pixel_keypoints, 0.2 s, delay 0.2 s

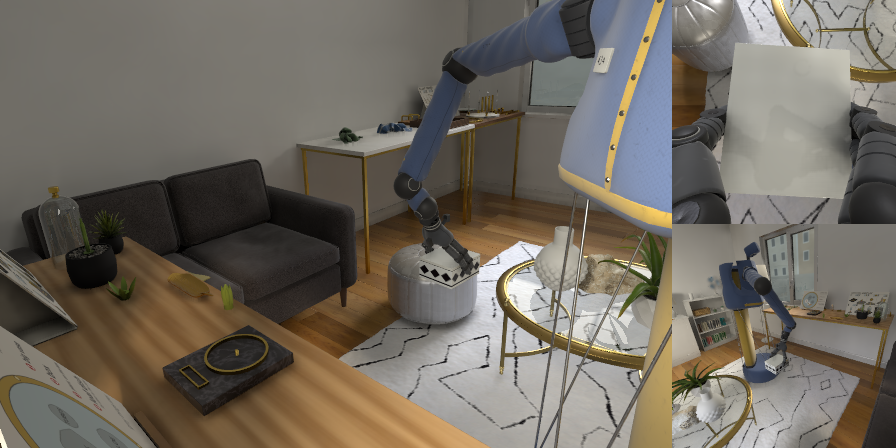R 398 126 1635, 42 68 61, 66 24 -72, 136, tips 0 -73 178, 15 82 179, -15 90 177. Base. Camera 1306, -5 -94 -33

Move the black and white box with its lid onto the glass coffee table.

R624507544628533532648555523t500531501i500471505m500490504 B500500500
